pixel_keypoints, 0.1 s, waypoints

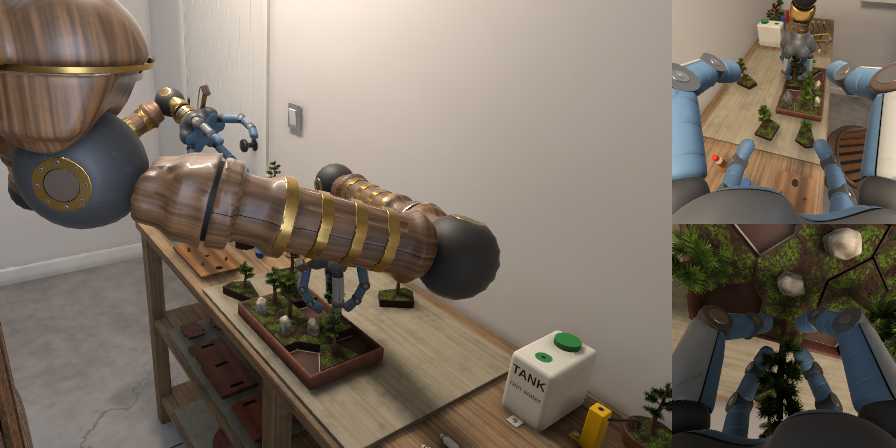R -6 179 1142, -1 92 39, -14 -39 91, 44, tips 0 -32 178, 32 0 179, 0 32 178, -32 0 179. L -269 -176 1321, 69 58 -42, -24 -37 -90, 131, tips 0 76 179, 76 0 179, 0 -75 179, -76 0 179. Base. Camera 690, 6 -92 -38

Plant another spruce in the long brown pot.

R497547501499632497495606502t500500500i500500500m500500500r500500500 L368361500383375502407416497t500500500i499500501m500500500r499500500 B500500500
